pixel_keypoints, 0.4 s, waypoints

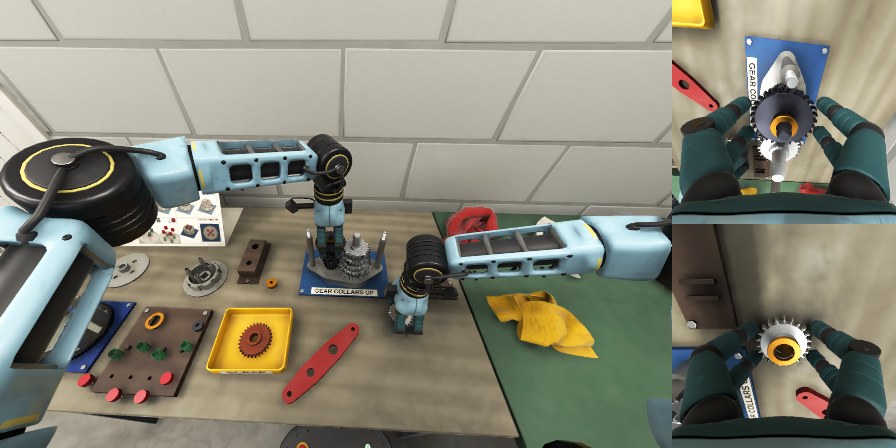R 157 218 543, 0 71 70, -4 70 -71, 51, tips 19 -33 131, 19 34 131, -19 34 131, -19 -34 131. L -15 39 555, 0 71 71, -5 -71 71, 67, tips 19 41 131, 19 -42 131, -19 -43 131, -19 43 131. Base. Head -2 45. Camera 562, 0 -71 -70

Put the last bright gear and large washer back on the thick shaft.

R575594501561614496566653506t500504500i500495500m500495500r500505500 L491441389491485417493531395t500504500i500496500m500498500r500502500 B501501500
